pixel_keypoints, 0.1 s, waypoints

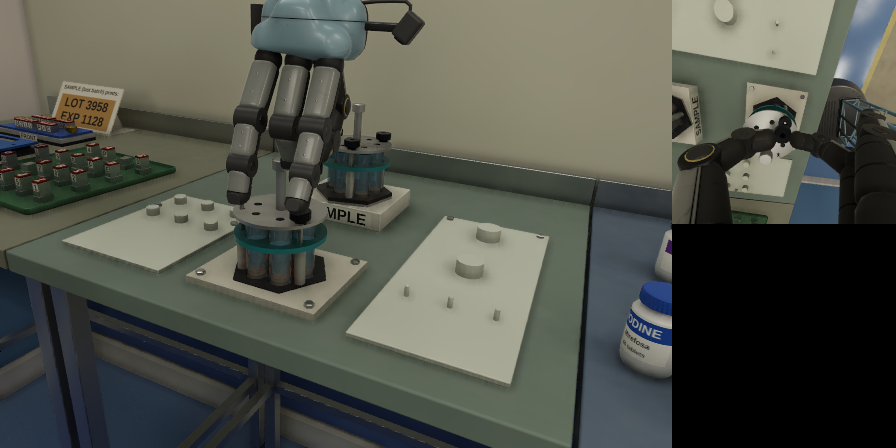R -26 -64 533, -5 93 37, -33 34 -88, 15, tips 0 -22 158, 30 104 173, 0 17 161, -30 96 176. Camera 295, 4 -93 -37

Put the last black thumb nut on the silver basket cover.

R455204507456382495451389518t500507497i500504497m500490495r500499500
